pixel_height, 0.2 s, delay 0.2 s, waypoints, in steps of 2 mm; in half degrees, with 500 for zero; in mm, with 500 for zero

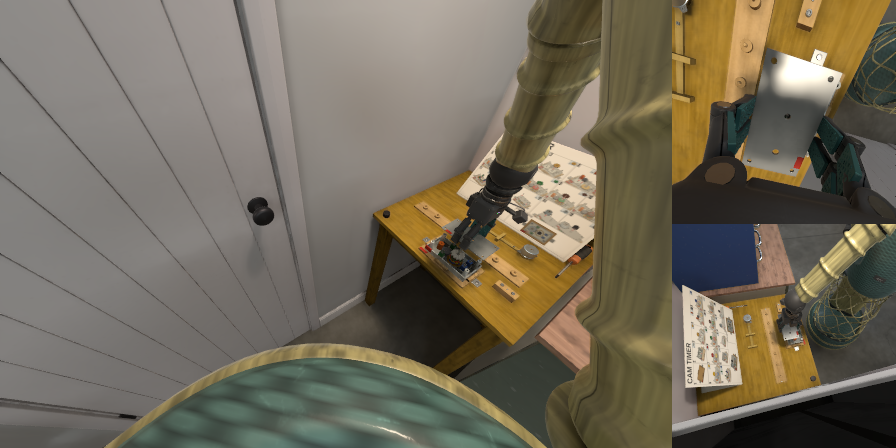R 403 509 446, 1 100 0, -85 1 -52, 77. Camera 1413, 0 72 70, 100 0 0

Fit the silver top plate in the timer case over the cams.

R461240448500499501492
